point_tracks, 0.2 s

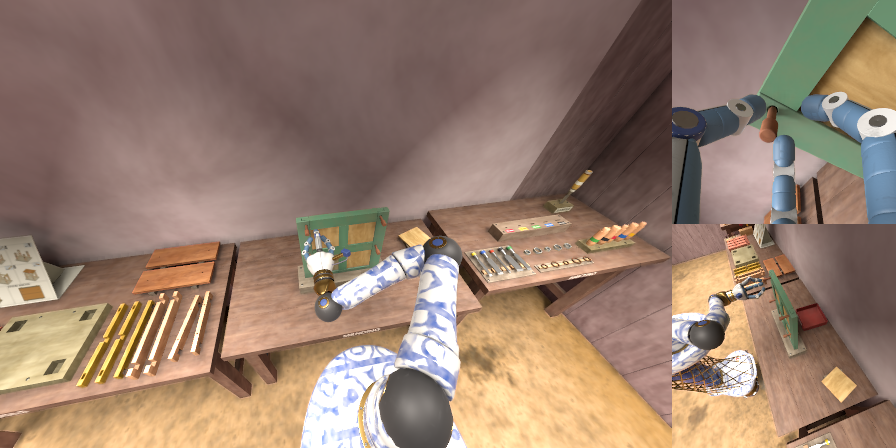R -67 47 775, -18 -70 69, -1 70 71, 31, tips 0 -24 147, 20 12 146, -20 12 147. Base. Head -10 43. Camera 942, 0 -73 -68
0: (320.6, 265.5, 0.692)
1: (315.3, 231.6, 0.756)
2: (316.1, 241.4, 0.793)
3: (0.000, -0.024, 0.147)
4: (0.020, 0.012, 0.146)
5: (-0.020, 0.012, 0.147)
base: (0.000, 0.000, 0.000)
head: (-0.178, 0.750)

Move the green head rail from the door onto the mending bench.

0: (336.2, 262.7, 0.707)
1: (330.1, 226.3, 0.756)
2: (330.1, 239.9, 0.813)
3: (0.000, -0.038, 0.147)
4: (0.034, 0.019, 0.146)
5: (-0.033, 0.019, 0.147)
